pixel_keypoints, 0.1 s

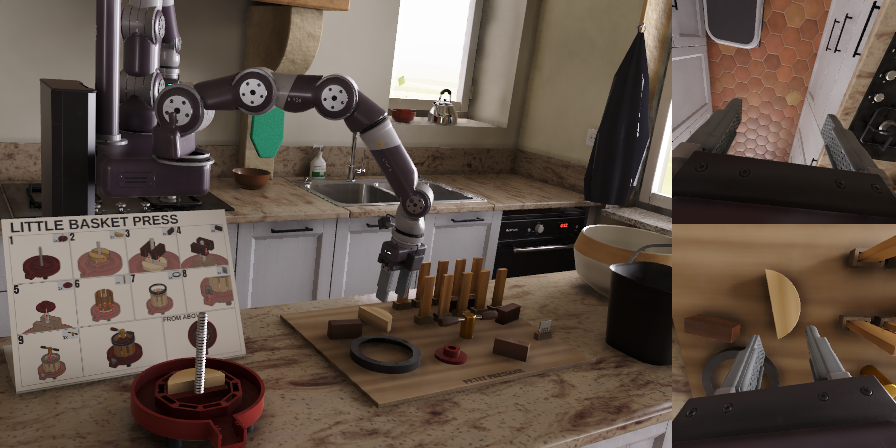R 124 153 1517, -20 91 36, 75 -9 66, 50. L -505 -308 2025, -10 96 26, -49 -27 83, 94. Base. Camera 623, 10 -96 -26

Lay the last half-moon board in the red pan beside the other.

R569534507545609507567601506 L331282500324340500335348500 B500500500
